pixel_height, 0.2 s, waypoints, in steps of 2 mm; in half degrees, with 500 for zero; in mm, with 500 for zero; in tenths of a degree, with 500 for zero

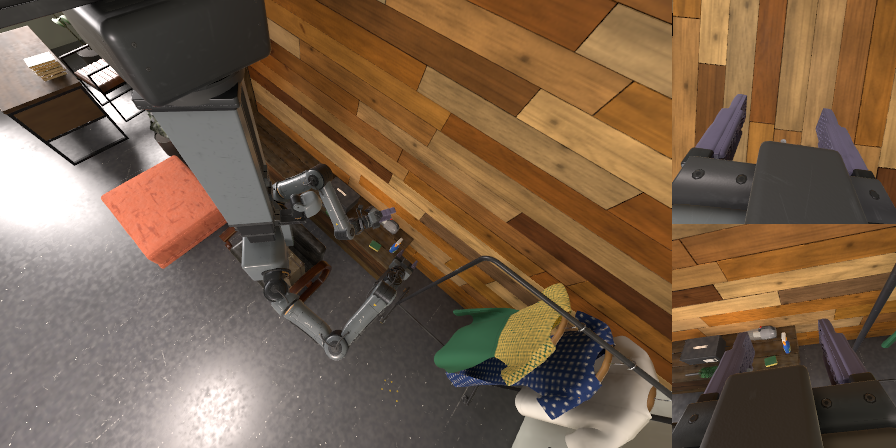R 445 1136 394, 59 44 68, 75 0 -66, 70. L 365 1085 612, 94 -8 33, 4 99 13, 76. Base. Camera 2123, 7 89 45, 100 -8 0

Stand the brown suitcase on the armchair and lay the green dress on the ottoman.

R407257494500500500500 L390213519500500500500 B562480464
